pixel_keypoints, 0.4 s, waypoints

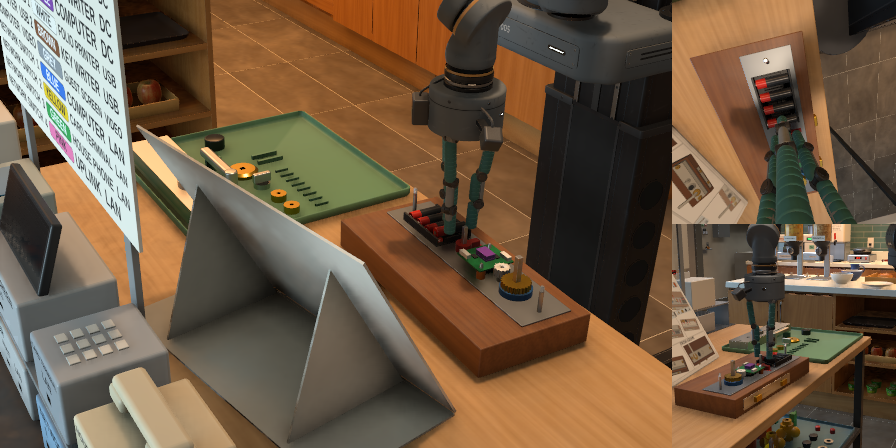R 169 -8 1366, -1 88 48, 54 -40 74, 26. Camera 1567, 1 -87 -49

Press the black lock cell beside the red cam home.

R627392502
